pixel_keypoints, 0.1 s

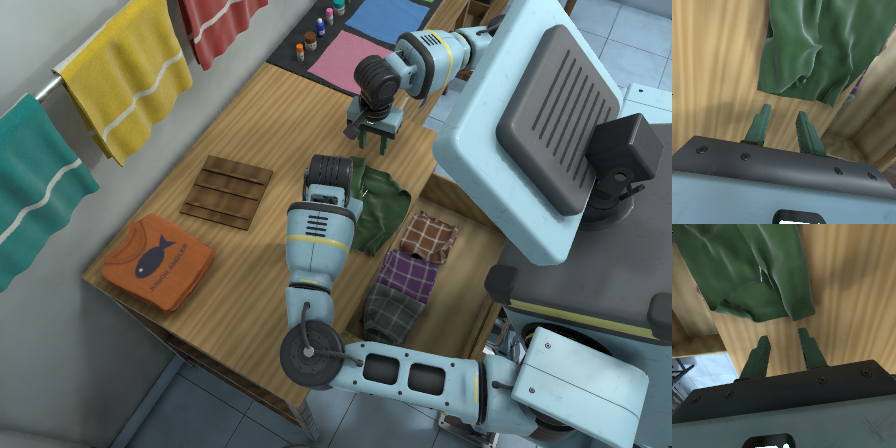R 85 -181 1157, 3 48 87, -91 -34 22, 40. L -6 15 1061, 2 48 88, 92 33 -20, 36. Base. Camera 1811, -2 -48 -88

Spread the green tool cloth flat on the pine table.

R533328499543387500519375499 L492461503506511503481499502 B500500500
